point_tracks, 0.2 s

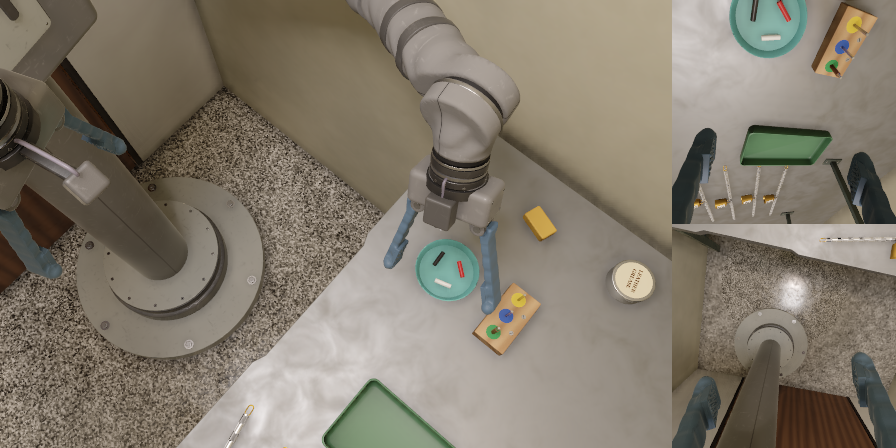R -259 -22 606, 1 32 95, -34 89 -30, 124. L 134 69 778, -1 77 64, 82 37 -43, 124. Camera 1736, -1 -32 -95
0: (13.9, 148.7, 0.492)
1: (108.5, 140.0, 0.628)
2: (40.5, 267.3, 0.585)
10: (451.7, 203.0, 0.701)
11: (492.2, 300.8, 0.747)
12: (391.0, 255.2, 0.809)

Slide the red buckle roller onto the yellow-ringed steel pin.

0: (14.0, 148.6, 0.492)
1: (108.5, 139.9, 0.628)
2: (40.4, 267.2, 0.585)
10: (464.9, 198.6, 0.766)
11: (512.3, 275.4, 0.824)
12: (405.9, 266.1, 0.851)
